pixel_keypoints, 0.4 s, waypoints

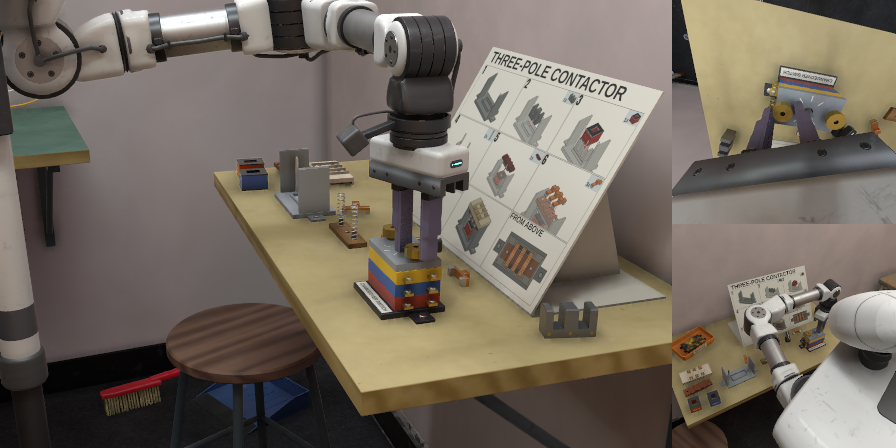R 91 24 987, 0 95 32, -65 -24 72, 29. Base. Camera 424, 0 -95 -32

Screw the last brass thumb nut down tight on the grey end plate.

R581377500589536505568524495 B500500500
